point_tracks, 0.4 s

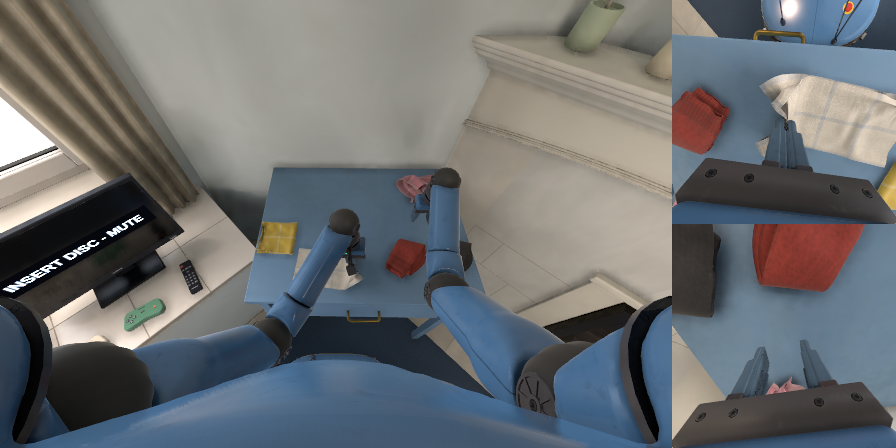R 309 -25 901, 0 43 90, -100 -1 0, 45. L 53 123 805, 14 56 82, -98 -1 18, 3. Base. Head 0 56. Camera 987, 0 -56 -83
0: (431.5, 199.0, 0.793)
1: (428.8, 216.2, 0.901)
2: (411.0, 216.1, 0.901)
10: (347.5, 242.5, 0.707)
11: (347.6, 260.6, 0.807)
12: (354.8, 260.9, 0.803)
base: (0.000, 0.000, 0.000)
head: (0.000, 0.981)

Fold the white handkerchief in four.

0: (431.4, 199.0, 0.793)
1: (428.8, 216.2, 0.901)
2: (410.9, 216.1, 0.901)
10: (328.6, 238.1, 0.698)
11: (336.3, 257.3, 0.795)
12: (343.9, 257.1, 0.788)
